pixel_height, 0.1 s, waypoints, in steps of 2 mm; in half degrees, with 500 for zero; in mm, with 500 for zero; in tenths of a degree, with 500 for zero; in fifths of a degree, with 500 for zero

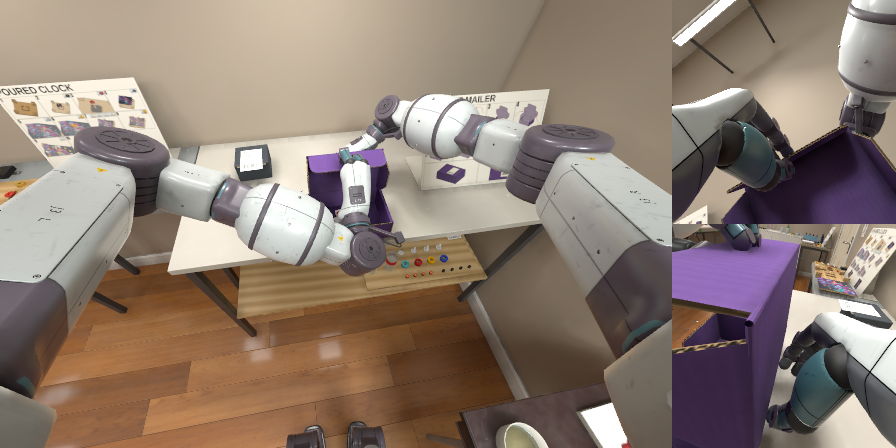R 42 589 604, -6 92 -39, -99 -9 -5, 56, tips 21 20 153, 30 96 155, 6 96 154. L 36 438 523, -14 35 92, 6 94 -35, 3, tips 22 -49 153, 30 -72 156, 5 -72 155. Base. Head -4 53. Camera 1510, 0 80 61, 100 0 0

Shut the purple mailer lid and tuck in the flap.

R348185460500500500499t500500500i500500500m500501500 L349166536499500500497t500498499i500502499m500502499 B500500500
